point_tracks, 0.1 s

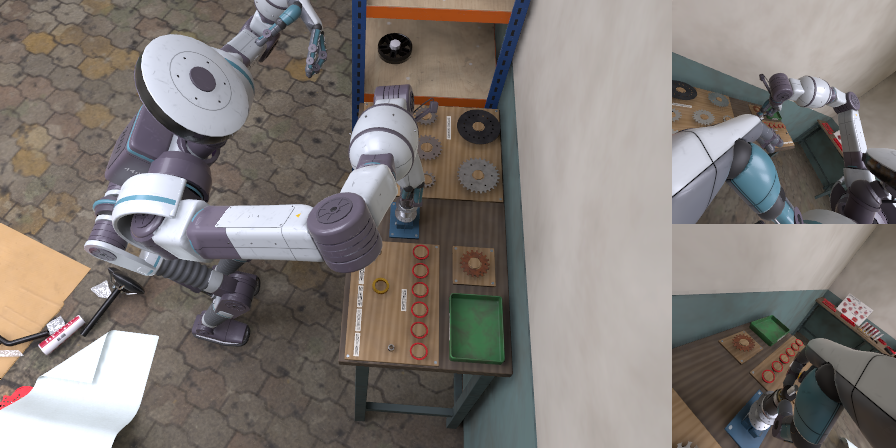R 182 -80 1625, 3 47 88, 17 87 -47, 10, tips 24 38 133, 27 80 136, 9 56 78. L -124 -422 1587, -51 85 -9, -86 -51 7, 119, tips 21 14 152, 30 -130 154, 6 -130 154. Base. Camera 2341, -2 -48 -88
0: (410.2, 165.4, 1.519)
1: (405.4, 186.5, 1.632)
2: (408.1, 196.4, 1.618)
3: (0.024, 0.038, 0.133)
4: (0.027, 0.080, 0.136)
5: (0.009, 0.056, 0.078)
10: (310.0, 13.4, 1.598)
11: (261.4, 39.7, 1.592)
12: (309.2, 66.9, 1.582)
13: (0.021, 0.014, 0.152)
14: (0.030, -0.130, 0.154)
15: (0.006, -0.130, 0.154)
base: (0.000, 0.000, 0.000)

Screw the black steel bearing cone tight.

0: (410.4, 165.5, 1.519)
1: (402.8, 186.1, 1.633)
2: (410.7, 196.7, 1.617)
3: (0.024, 0.032, 0.133)
4: (0.025, 0.085, 0.135)
5: (0.009, 0.055, 0.085)
10: (310.0, 13.4, 1.598)
11: (261.3, 39.6, 1.592)
12: (309.1, 66.8, 1.582)
13: (0.021, 0.013, 0.152)
